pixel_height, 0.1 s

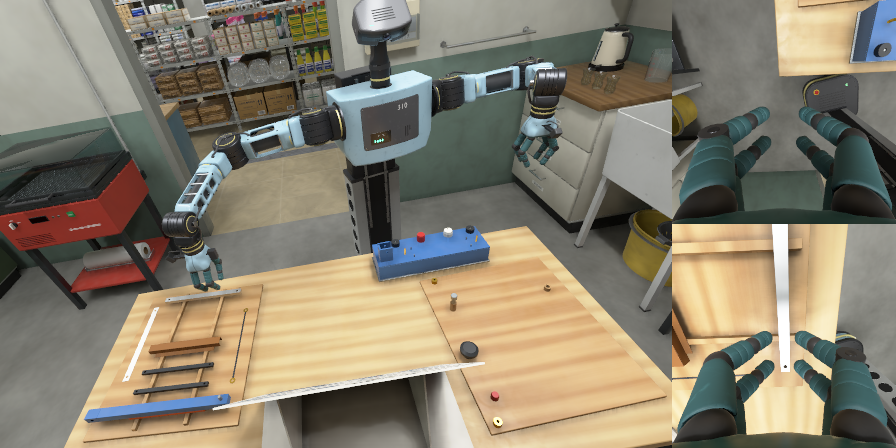R -472 691 709, 2 100 1, -1 -1 100, 22, tips 19 -20 131, 19 19 131, -19 19 131, -19 -19 131. L 517 535 931, 0 100 0, -100 0 -5, 29, tips 19 23 131, 19 -23 131, -19 -22 131, -19 22 131. Base. Camera 770, -9 60 80, 99 14 0

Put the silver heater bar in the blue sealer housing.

R202286063499498502501t500500500i500501500m500501500r500499500 L531158235500500500500i500500500m500500500r500499500 B500500500
